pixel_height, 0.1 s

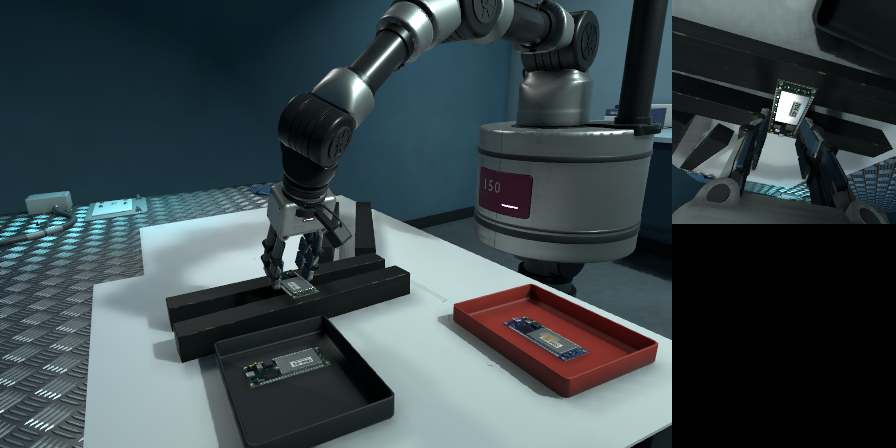R -87 269 661, -24 88 41, -87 0 -50, 44. Camera 340, -1 29 96, 100 4 0

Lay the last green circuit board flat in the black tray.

R288266071500500500495
